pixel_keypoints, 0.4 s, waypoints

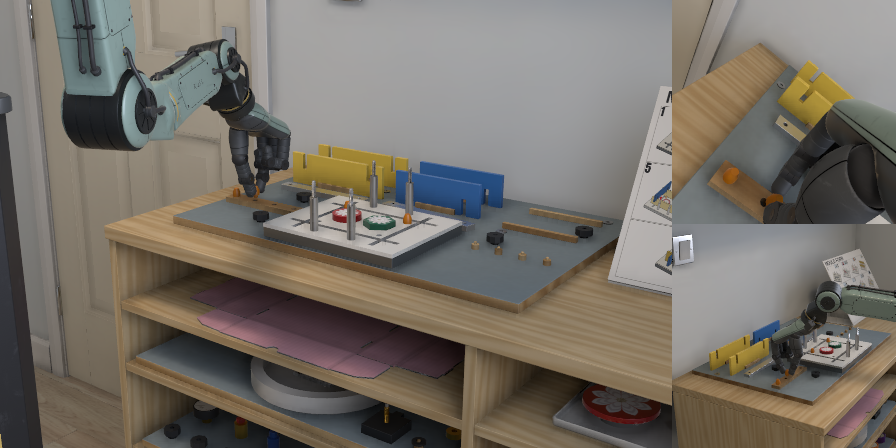R -141 -69 1659, 0 95 31, 58 -25 78, 1, tips 20 41 148, 22 68 150, 8 53 81, -13 49 73. Base. Camera 495, 0 -95 -31

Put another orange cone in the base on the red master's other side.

R434336474434440475437436474t501509497i501491497m500500496r500501497 B500500500
